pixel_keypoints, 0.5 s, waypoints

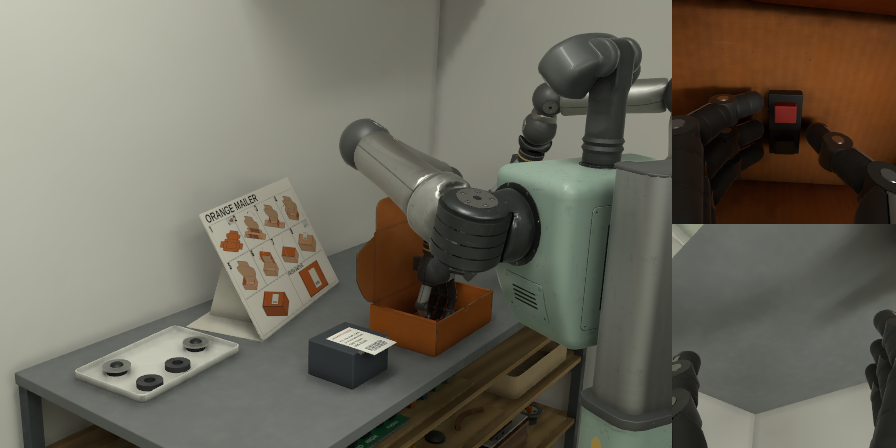R 425 -26 2004, -14 82 56, -93 9 -36, 126, tips 0 -76 145, 23 73 147, 0 74 147, -23 74 147. L 216 207 1866, -2 96 26, -59 20 -78, 32, tips 0 26 145, 23 -24 146, 0 -23 146, -23 -23 147. Base. Camera 721, 2 -96 -27

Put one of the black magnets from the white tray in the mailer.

R687419500700479500648486500t500500500i500500500m500500500r500500500 L593516473582601470597589476t500507500i500492500m500492500r500492500 B500500500
